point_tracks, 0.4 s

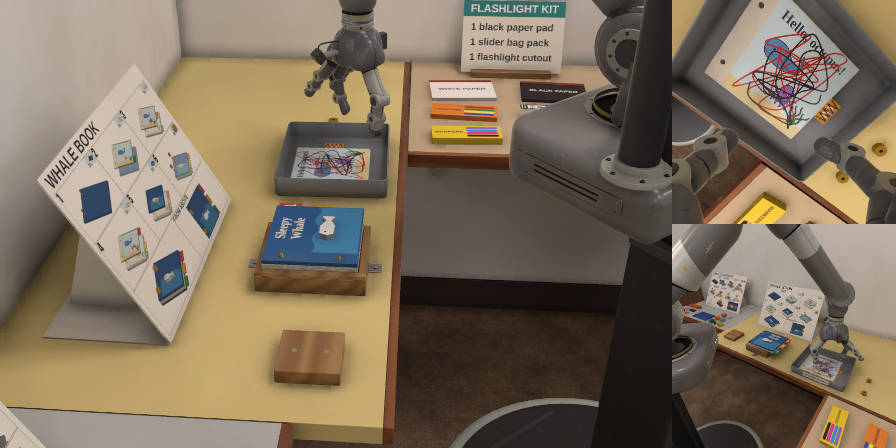R 41 -215 1703, 1 86 51, -56 -42 71, 78, tips 0 -60 176, 30 125 157, 0 41 171, -30 124 157. Base. Camera 804, -1 -85 -52
0: (356.4, 53.7, 1.641)
1: (370.8, 121.2, 1.668)
2: (341.9, 104.4, 1.738)
3: (0.000, -0.060, 0.176)
4: (0.030, 0.125, 0.157)
5: (0.000, 0.041, 0.171)
6: (-0.030, 0.124, 0.157)
base: (0.000, 0.000, 0.000)

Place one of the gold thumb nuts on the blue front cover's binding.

0: (367.0, 35.0, 1.741)
1: (372.5, 97.7, 1.774)
2: (360.7, 84.9, 1.833)
3: (0.000, -0.043, 0.168)
4: (0.030, 0.124, 0.157)
5: (0.000, 0.030, 0.160)
